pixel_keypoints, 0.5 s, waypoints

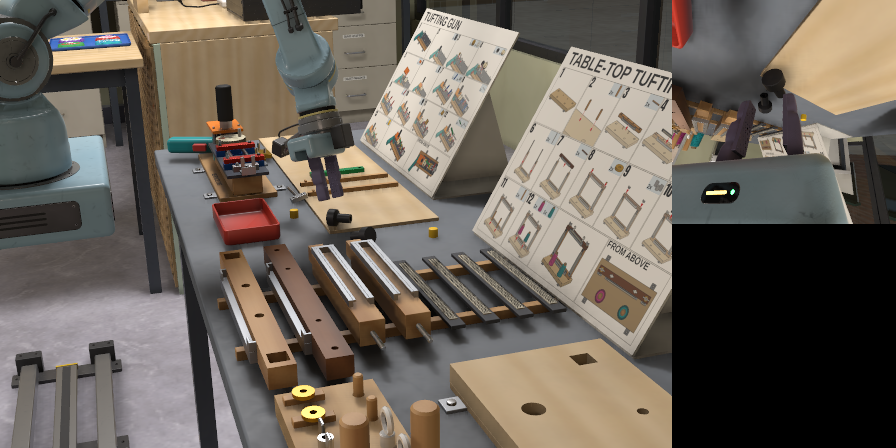R -2 -53 1384, 22 97 4, 46 -14 88, 34. Base. Camera 1218, -4 -94 -33

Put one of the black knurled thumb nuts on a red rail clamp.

R481366505494482512504477501 B500500500
